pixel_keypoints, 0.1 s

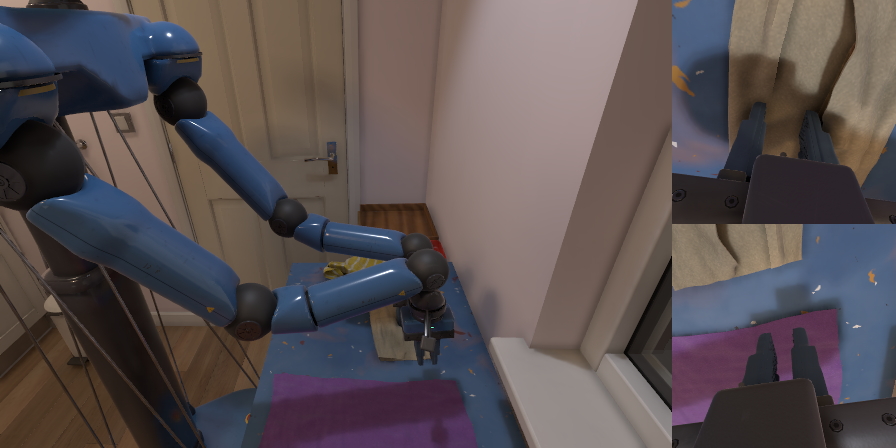R 189 276 735, 12 87 48, 99 -10 -7, 17. L 186 252 907, 2 87 49, -100 3 -1, 32. Base. Camera 1504, -5 -87 -48

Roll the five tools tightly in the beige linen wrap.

R589631500 L572591501557645501580644501 B500500500
